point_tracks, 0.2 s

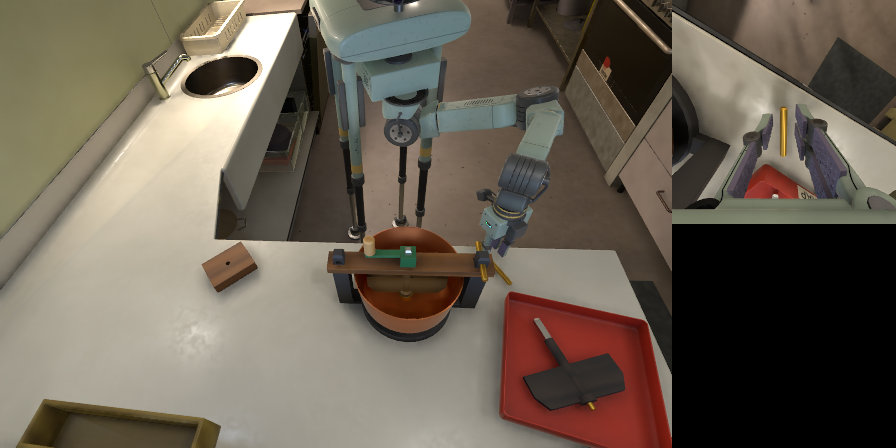R 377 61 836, 12 62 77, 91 -37 16, 28. Base. Camera 1672, -12 -63 -77
0: (504.3, 216.5, 0.744)
1: (483.1, 252.1, 0.832)
2: (499.9, 244.4, 0.840)
base: (0.000, 0.000, 0.000)

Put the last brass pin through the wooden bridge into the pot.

0: (501.7, 221.9, 0.757)
1: (481.1, 256.4, 0.846)
2: (497.7, 248.7, 0.854)
